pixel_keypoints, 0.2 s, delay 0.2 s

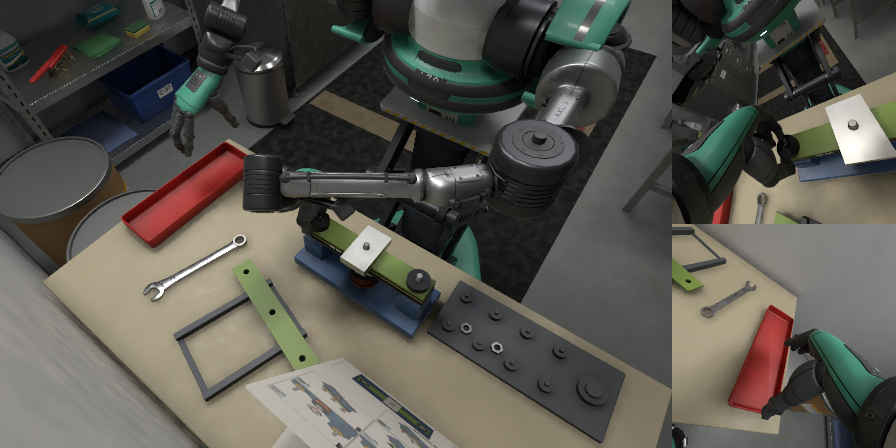R -259 -182 876, 4 60 80, -74 55 -38, 96, tips 15 -12 123, 21 106 124, 4 106 125, -13 107 122, -28 104 102. L -32 -7 741, 3 60 80, -38 75 -54, 6, tips 17 -32 106, 18 -61 108, 6 -43 74, -10 -40 66, -22 -39 60. Base. Camera 1542, -3 -60 -80

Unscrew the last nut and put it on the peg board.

R357294500 L476423499482500501480487498t501489494i502511494m500500497r500500497l501500497 B500500500
